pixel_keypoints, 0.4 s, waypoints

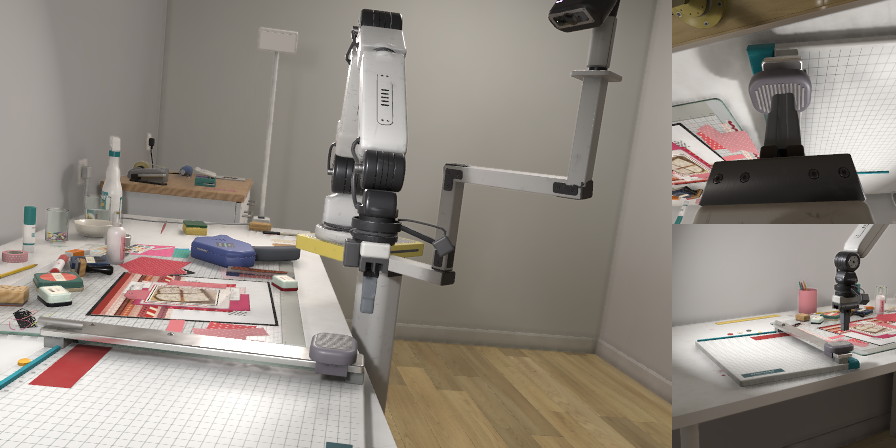R 44 113 829, -10 99 12, 2 13 -99, 0. Camera 1209, 11 -99 -13

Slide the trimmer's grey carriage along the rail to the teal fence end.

R538498502529620502529625502
